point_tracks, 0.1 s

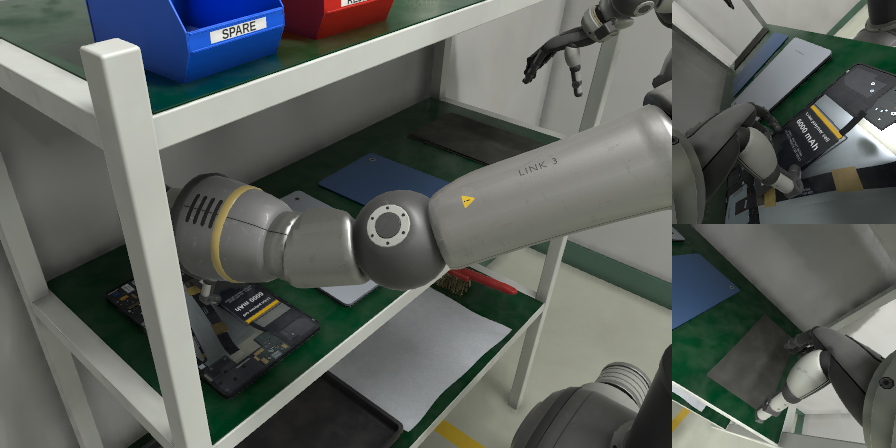R 400 -258 1092, -1 83 56, -74 -38 56, 81, tips 13 -10 103, 18 89 104, 3 90 105, -11 90 102, -24 88 86. L -145 95 844, -1 82 57, -66 42 -62, 34, tips 13 -7 95, 13 -70 95, 6 -38 53, -8 -35 47, -19 -35 43. Camera 565, 1 -83 -56
0: (566.1, 17.3, 1.024)
1: (577.6, 90.7, 1.064)
2: (526.4, 77.0, 1.120)
3: (0.013, -0.010, 0.103)
4: (0.018, 0.089, 0.104)
5: (0.003, 0.090, 0.105)
6: (-0.011, 0.090, 0.102)
7: (-0.024, 0.088, 0.086)
10: (225.7, 220.4, 0.777)
11: (218.8, 299.2, 0.828)
12: (247.9, 280.6, 0.861)
13: (0.013, -0.007, 0.095)
14: (0.013, -0.070, 0.095)
15: (0.006, -0.038, 0.053)
16: (-0.008, -0.035, 0.047)
17: (-0.019, -0.035, 0.043)

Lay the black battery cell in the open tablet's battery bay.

0: (566.1, 17.3, 1.024)
1: (577.7, 90.7, 1.064)
2: (526.4, 77.0, 1.120)
10: (225.5, 219.6, 0.775)
11: (222.8, 295.9, 0.830)
12: (243.7, 282.6, 0.855)
13: (0.013, -0.010, 0.095)
14: (0.013, -0.068, 0.095)
16: (-0.008, -0.036, 0.047)
17: (-0.018, -0.035, 0.043)
